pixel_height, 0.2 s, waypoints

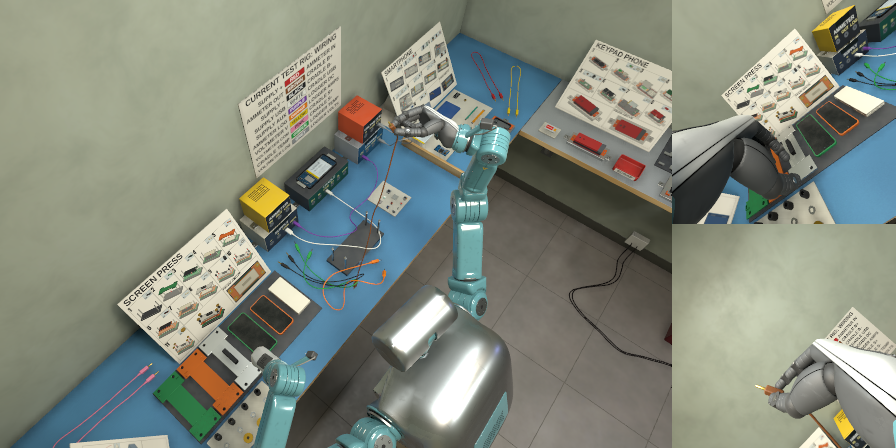R 131 754 727, -93 -9 -35, -36 0 93, 1, tips 16 35 124, 16 56 125, 6 45 62. L -187 1271 340, 4 100 5, 80 0 -60, 11, tips 15 -28 124, 15 -66 125, 6 -44 74. Base. Camera 1474, -1 85 53, 100 1 0

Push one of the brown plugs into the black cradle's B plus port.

R396126720500500500499t501508498i501493498m500500500 L281352180503504497499t500501500i500500500m500501500 B500500500
